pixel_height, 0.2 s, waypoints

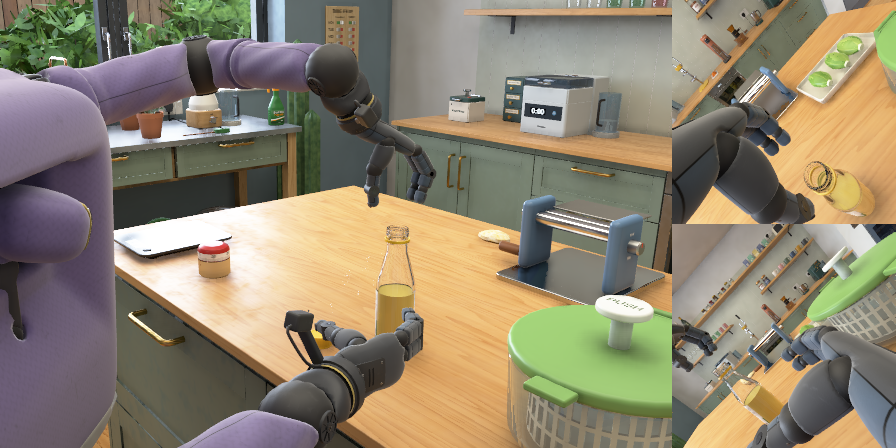R 39 347 743, -14 5 99, 99 0 14, 83, tips 17 -12 104, 26 92 106, 7 92 106. L 88 241 955, -1 100 -1, -88 -1 -48, 58, tips 16 -4 105, 26 -77 106, 7 -77 106. Camera 480, 0 29 96, 100 -1 0

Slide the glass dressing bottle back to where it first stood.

R366325133t500500500i500501500m500501499 L388168273500500500499t500500500
